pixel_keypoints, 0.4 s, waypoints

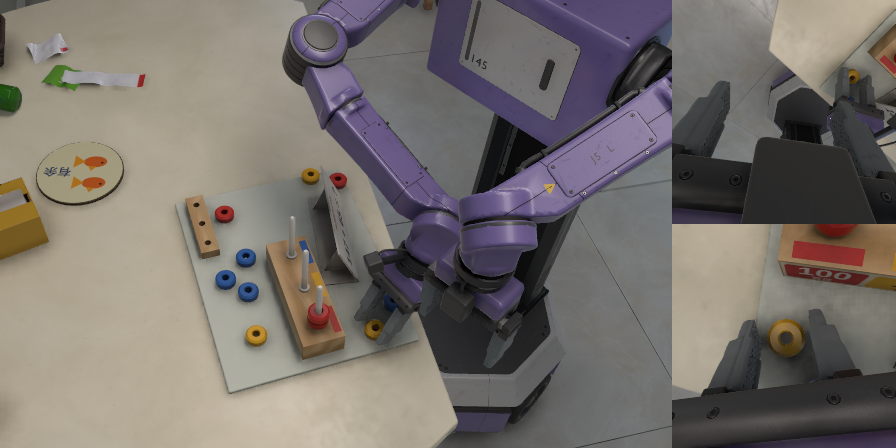R 62 163 1252, -44 77 45, -61 -63 48, 45. L 159 132 985, -6 64 77, -71 -57 41, 94. Base. Camera 1098, 6 -64 -77

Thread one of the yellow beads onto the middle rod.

R572569504550673503525631503 L642571500 B500500500
